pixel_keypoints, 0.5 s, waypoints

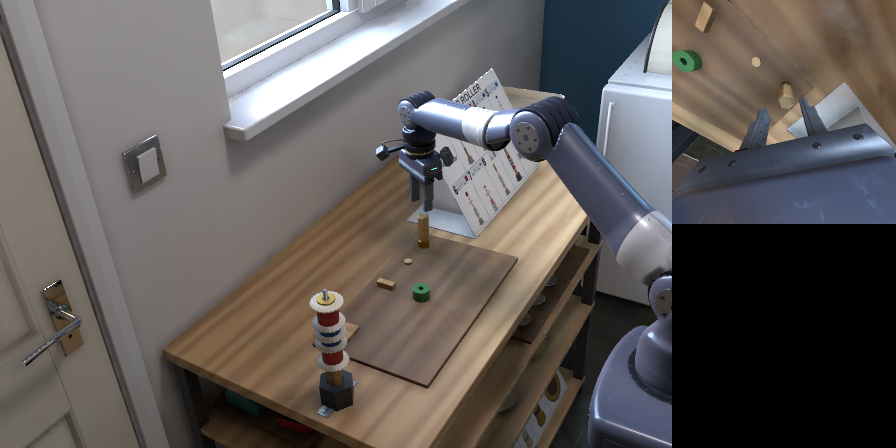R 195 -53 1661, 9 85 52, -43 -44 79, 45. Base. Camera 984, -9 -85 -53

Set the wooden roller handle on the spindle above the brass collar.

R583401508592479509577461508 B500500500
